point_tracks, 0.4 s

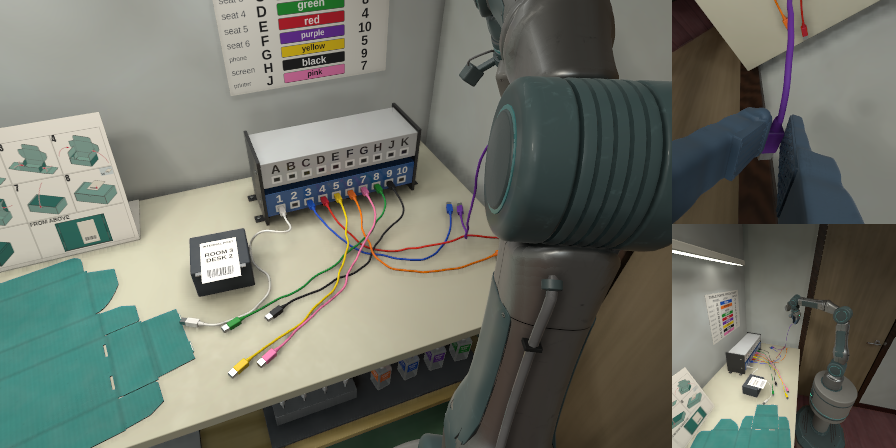R 321 -161 707, 46 59 67, 35 -81 47, 12. Base. Camera 724, -2 -75 -67
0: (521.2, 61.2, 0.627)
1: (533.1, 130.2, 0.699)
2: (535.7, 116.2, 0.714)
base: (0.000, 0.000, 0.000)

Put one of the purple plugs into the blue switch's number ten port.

0: (532.4, 5.8, 0.563)
1: (541.2, 79.9, 0.649)
2: (537.9, 67.5, 0.662)
